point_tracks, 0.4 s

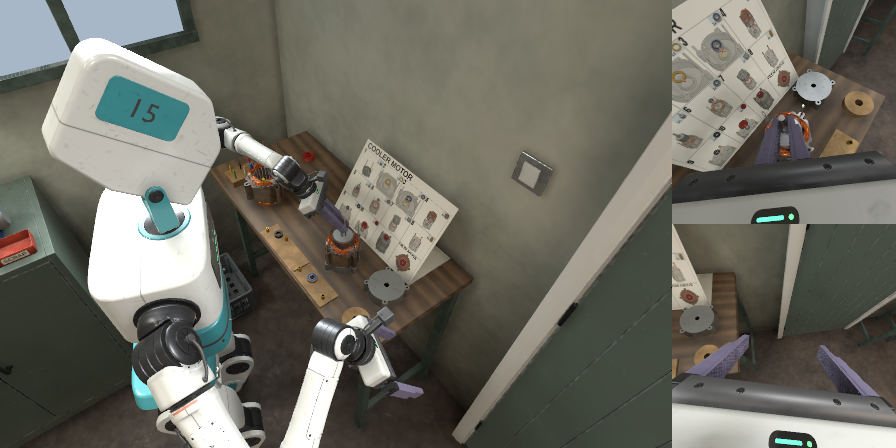R 144 304 904, 57 40 71, 32 69 -64, 128. L 23 6 1276, 62 61 49, -18 72 -67, 14. Camera 1891, 0 -68 -73
0: (372.9, 351.7, 0.819)
1: (387.2, 332.1, 0.952)
2: (415.8, 393.8, 0.857)
10: (317.6, 200.2, 1.217)
11: (341.5, 229.0, 1.265)
12: (343.3, 221.0, 1.288)

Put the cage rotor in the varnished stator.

0: (372.5, 352.1, 0.818)
1: (387.0, 332.4, 0.951)
2: (415.5, 394.1, 0.856)
10: (317.0, 207.1, 1.236)
11: (341.0, 233.4, 1.289)
12: (342.1, 228.7, 1.302)
